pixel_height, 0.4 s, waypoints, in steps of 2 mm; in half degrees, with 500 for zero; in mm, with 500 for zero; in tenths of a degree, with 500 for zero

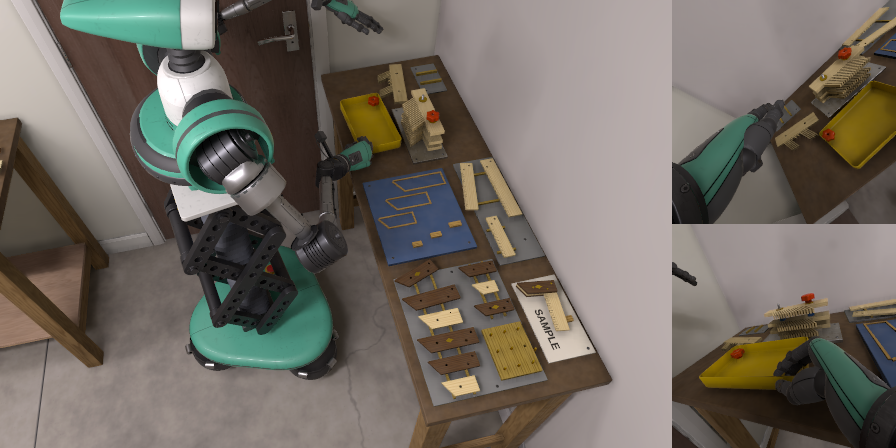R 19 1153 1142, -1 54 84, 97 -22 14, 0, tips 14 41 124, 24 53 125, 5 52 125, -10 43 56, -22 42 51. L -6 964 1409, 0 100 0, -100 0 -5, 29, tips 56 -104 74, 26 -144 97, 5 -152 103, -10 -38 59, -24 -37 54. Base. Camera 2033, -3 81 59, 100 4 0

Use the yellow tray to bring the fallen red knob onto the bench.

R357142440500500502500t502532483i494478488m500485491r500500500l501499501 L346037534501500500506t518519511i500510510m500507506r500501500l500500500 B500500500
